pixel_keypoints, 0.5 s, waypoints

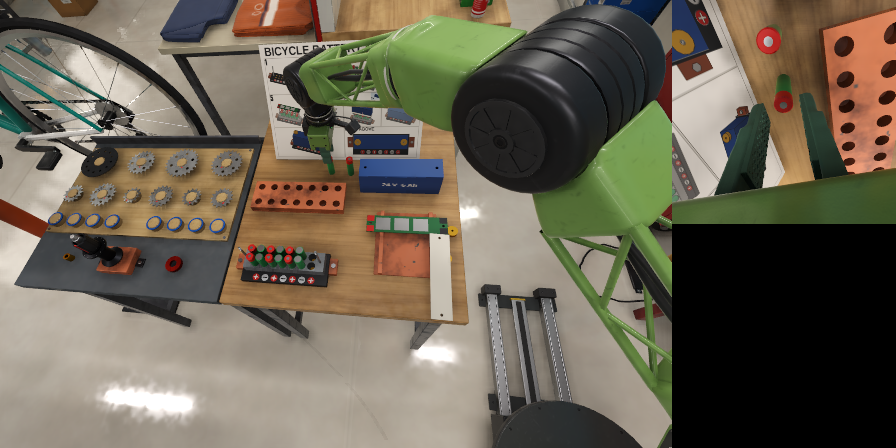R -20 -182 848, 12 47 88, -11 88 -45, 30. Camera 727, -12 -47 -88

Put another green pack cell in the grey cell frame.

R486360529494396524492417525
